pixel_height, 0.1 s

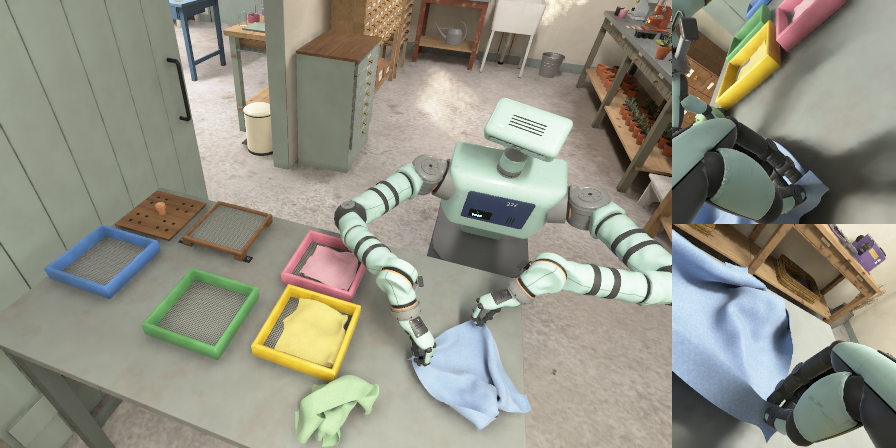R 224 797 508, 0 100 -1, 55 -1 -83, 0, tips 13 36 103, 17 47 104, 3 46 103. L 405 795 612, -1 100 -2, 100 1 9, 0, tips 13 -34 103, 18 -46 105, 3 -46 104. Base. Camera 858, 3 63 77, 100 -4 0

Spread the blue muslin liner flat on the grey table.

R416346084499510500500t501507498i500494498m500499500 L487317086497506500500t501491497i499507497m500503499
